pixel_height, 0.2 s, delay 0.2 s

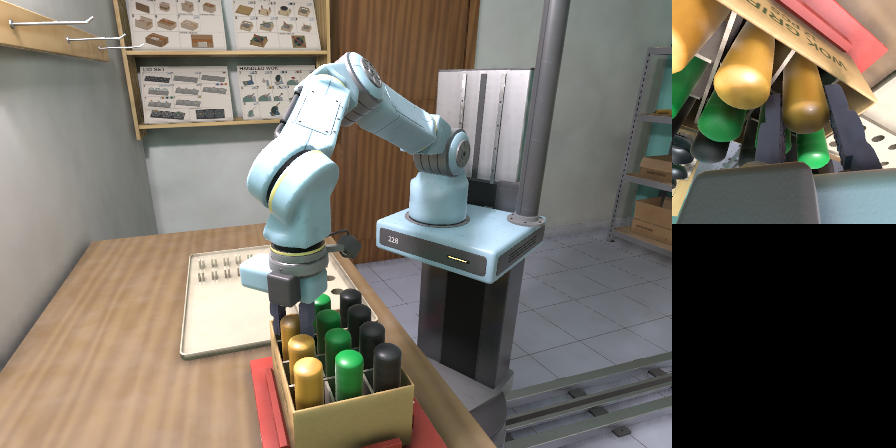R -46 300 449, 1 100 0, -88 1 48, 30. Camera 427, -1 33 94, 100 2 0

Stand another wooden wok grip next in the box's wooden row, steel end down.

R302333122500500499511
